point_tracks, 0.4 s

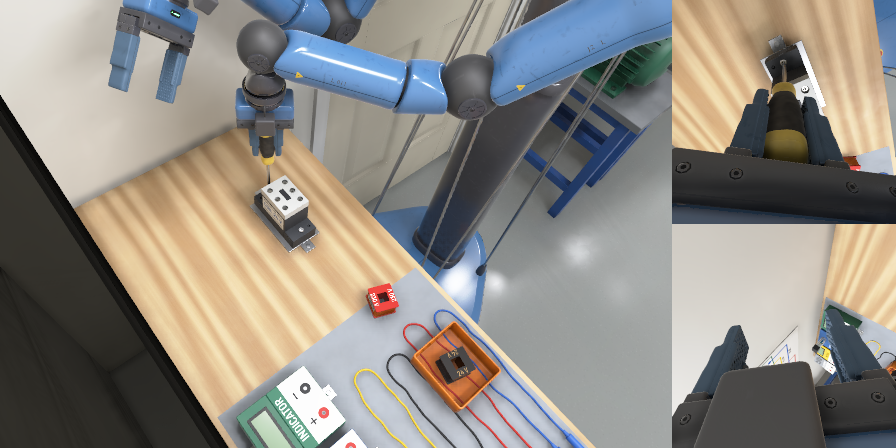R -272 -194 722, -29 94 17, 42 -3 91, 76. L -127 -143 936, -9 53 85, 99 -2 11, 30. Base. Camera 911, 9 -53 -85
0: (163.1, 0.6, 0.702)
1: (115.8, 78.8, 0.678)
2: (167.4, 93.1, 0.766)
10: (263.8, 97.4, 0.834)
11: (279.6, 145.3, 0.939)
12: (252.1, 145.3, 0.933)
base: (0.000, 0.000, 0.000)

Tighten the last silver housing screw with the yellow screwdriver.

10: (264.7, 100.0, 0.839)
11: (271.6, 146.2, 0.943)
12: (260.9, 148.4, 0.938)
